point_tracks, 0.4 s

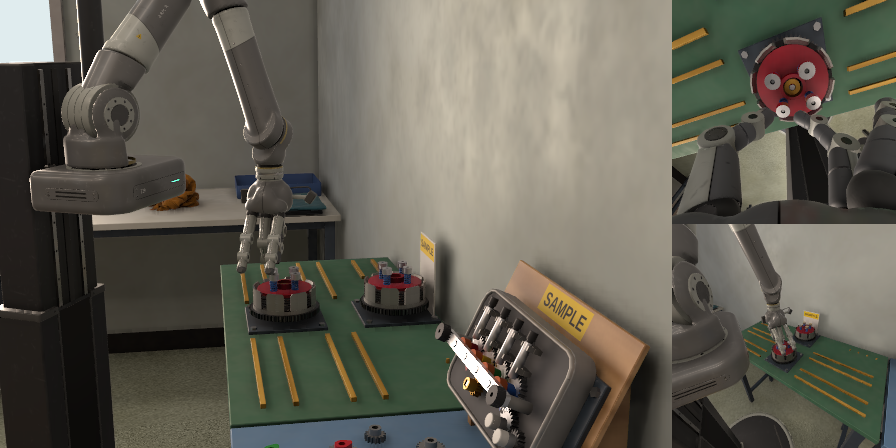R -142 73 1762, 1 98 22, -21 21 -95, 27, tips 0 -26 176, 30 118 162, 0 24 178, -30 118 162. Base. Camera 594, -1 -98 -22
0: (269.4, 202.9, 1.736)
1: (274.1, 253.5, 1.784)
2: (268.0, 258.9, 1.740)
3: (0.000, -0.026, 0.176)
4: (0.030, 0.118, 0.162)
5: (0.000, 0.024, 0.178)
6: (-0.030, 0.118, 0.162)
base: (0.000, 0.000, 0.000)

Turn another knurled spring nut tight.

0: (270.0, 203.2, 1.736)
1: (266.0, 254.1, 1.782)
2: (276.5, 258.8, 1.742)
4: (0.030, 0.125, 0.156)
5: (0.000, 0.025, 0.178)
6: (-0.030, 0.124, 0.158)
